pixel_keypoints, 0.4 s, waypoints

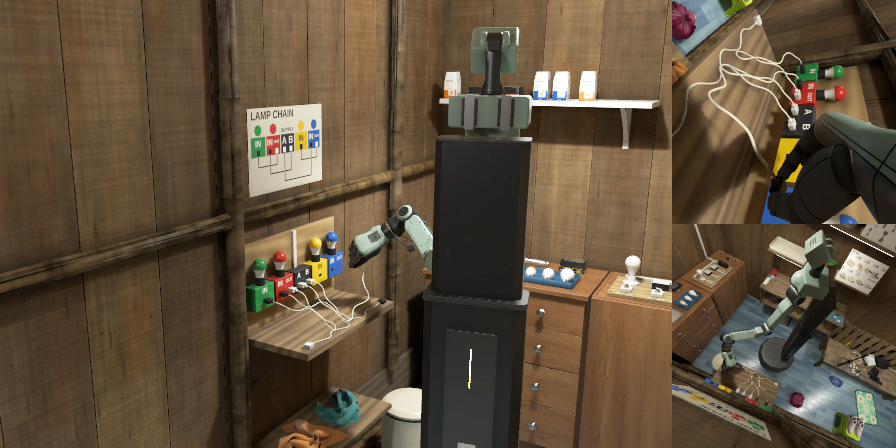R 74 145 2439, -41 60 69, -79 13 -59, 8, tips 20 38 148, 21 75 150, 8 54 76, -13 52 67. Base. Camera 843, 0 -97 -22

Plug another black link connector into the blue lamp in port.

R526520520509550510506551512t501512497i502488497m500500500r500500500
